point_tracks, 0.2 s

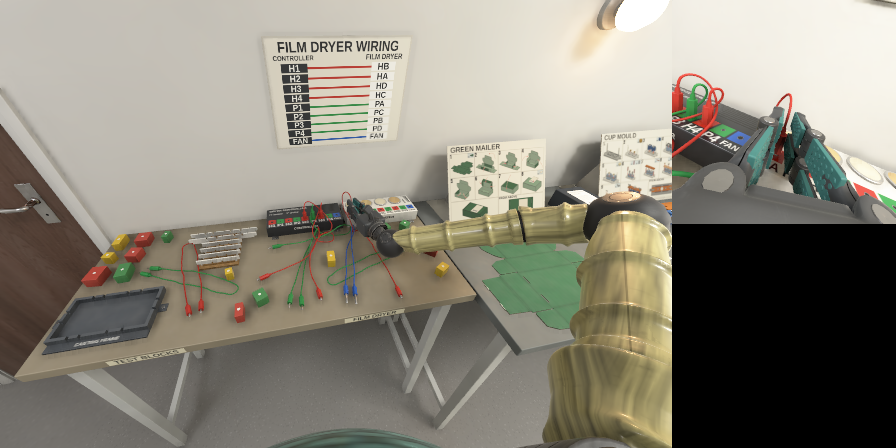R 64 -65 939, -44 -54 72, 90 -28 35, 13. Base. Head -17 38. Camera 611, 0 -79 -61
0: (369.9, 223.0, 0.853)
1: (348.4, 206.6, 0.934)
2: (356.1, 204.4, 0.945)
base: (0.000, 0.000, 0.000)
head: (-0.294, 0.662)

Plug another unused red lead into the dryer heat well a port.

0: (369.8, 225.3, 0.860)
1: (349.9, 208.7, 0.943)
2: (354.6, 207.3, 0.950)
